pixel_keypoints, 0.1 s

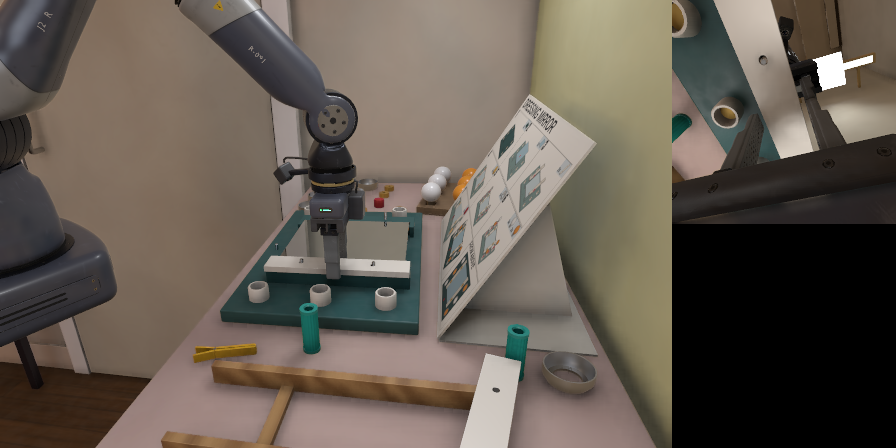R 2 59 708, 5 93 37, 19 -37 91, 49. Base. Camera 375, -5 -93 -37

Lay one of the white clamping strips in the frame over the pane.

R497432486497561482505530490 B500500500
